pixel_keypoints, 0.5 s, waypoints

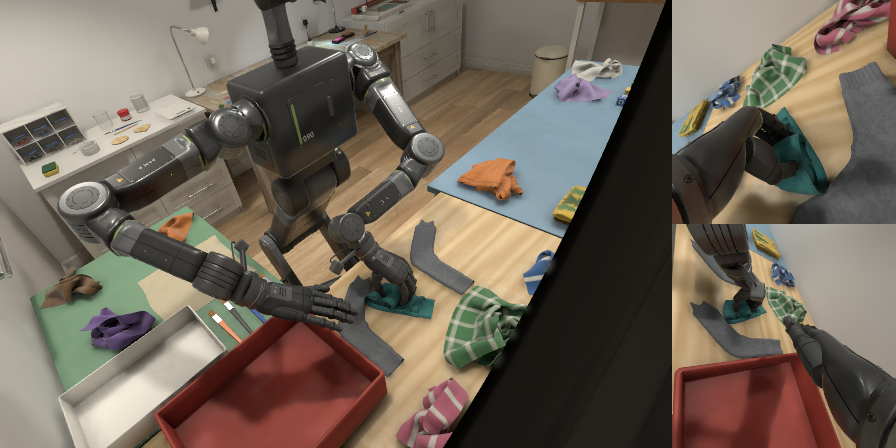R -63 206 808, 22 74 63, 97 -21 -10, 28, tips 56 104 74, 26 141 100, 4 153 102, -17 145 97, -40 123 85. L 146 183 982, 19 75 63, -87 -16 46, 37, tips 15 -19 124, 21 -71 125, 4 -72 126, -12 -72 122, -28 -74 110. Base. Camera 1619, -17 -75 -64

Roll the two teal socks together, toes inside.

R452590500457648500481642500t501500500i500503496m500500500 L552557499546602501569611497t500503501i500495500m500495500r500495500l500495500 B500500500
